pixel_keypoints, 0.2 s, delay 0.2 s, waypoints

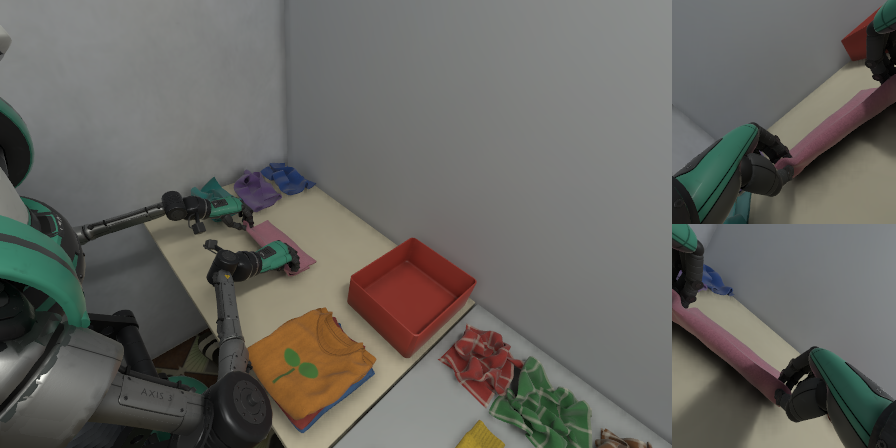R -143 115 888, 23 52 82, 64 -72 28, 2, tips 17 42 121, 21 60 125, 4 59 125, -13 55 122, -28 57 109. L -281 6 1002, 27 56 78, -77 61 -18, 1, tips 17 -42 122, 22 -60 126, 3 -57 125, -13 -52 122, -28 -54 109. Base. Camera 707, 8 -77 -63

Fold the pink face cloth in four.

R424540499442570502445564499t500509496i500492497m500497498r500501500l500501500 L384475498405509500408506498t500488495i499512496m500504498r500499500l500499500 B500500500
